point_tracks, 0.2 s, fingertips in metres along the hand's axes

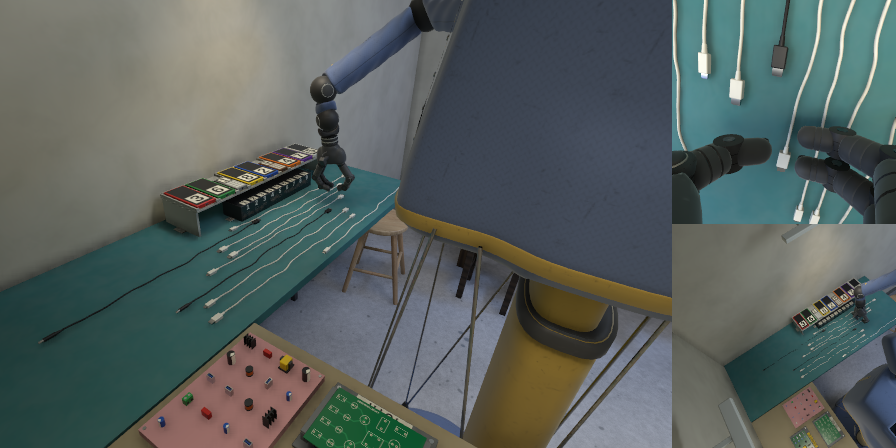R -5 -130 1395, 9 86 51, -90 -15 42, 21, tips 0 -23 158, 15 21 160, -15 21 160. Base. Camera 629, 5 -87 -49
0: (330.7, 158.2, 1.334)
1: (338.7, 189.0, 1.386)
2: (328.9, 187.8, 1.403)
3 thumb: (0.000, -0.023, 0.158)
4 index: (0.015, 0.021, 0.160)
5 middle: (-0.015, 0.021, 0.160)
base: (0.000, 0.000, 0.000)

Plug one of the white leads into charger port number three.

0: (335.3, 160.7, 1.354)
1: (343.2, 190.6, 1.409)
2: (333.6, 188.9, 1.428)
4 index: (0.015, 0.022, 0.160)
5 middle: (-0.015, 0.022, 0.160)
